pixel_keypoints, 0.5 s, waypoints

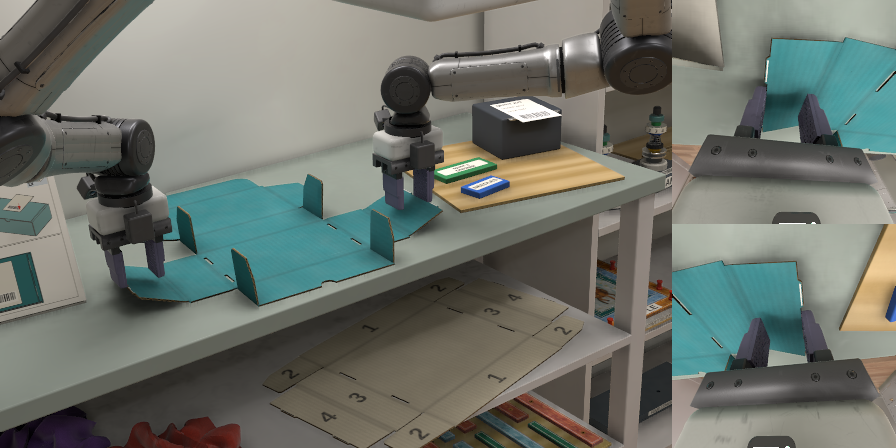R 111 -44 1553, 4 92 38, 86 -22 46, 41. L -265 61 1357, 6 92 39, 86 -25 45, 41. Base. Camera 603, -5 -92 -39

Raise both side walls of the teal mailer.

R540319475530441479561427477 L323391508350511505311525506 B500499500
